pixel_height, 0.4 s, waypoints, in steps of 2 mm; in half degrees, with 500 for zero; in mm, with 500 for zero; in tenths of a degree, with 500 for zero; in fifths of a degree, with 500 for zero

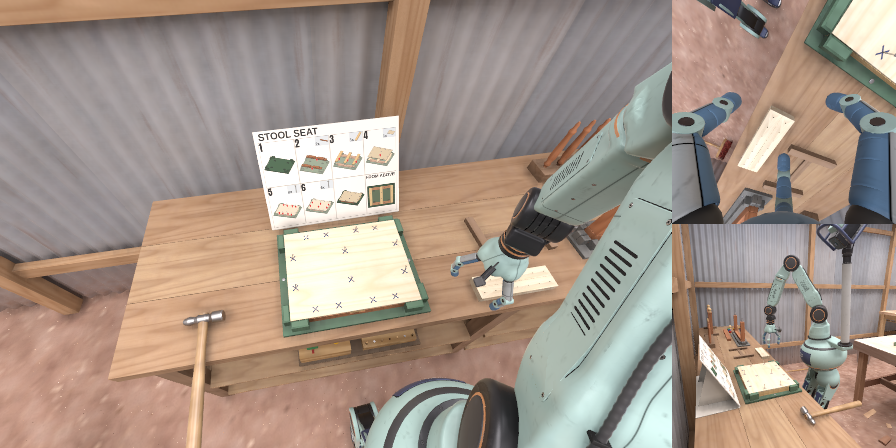R 343 635 293, 0 100 0, -16 0 99, 105, tips 0 -61 147, 52 30 147, -52 30 147. Base. Head -10 54. Camera 1552, 0 81 58, 100 0 0

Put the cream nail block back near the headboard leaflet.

R476284445501498500501i501501500m499500500 B500501500
